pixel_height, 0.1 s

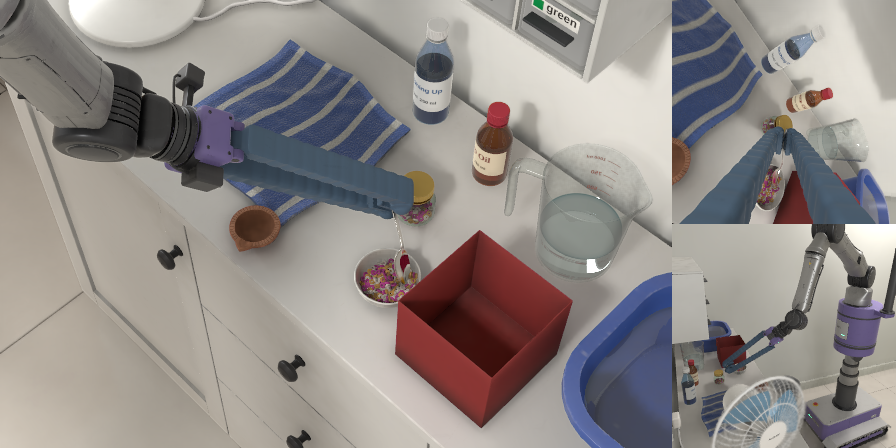R 50 1108 843, 74 64 22, 67 -69 -26, 0. Camera 1191, -1 81 59, 100 1 0

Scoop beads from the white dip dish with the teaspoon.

R387198076
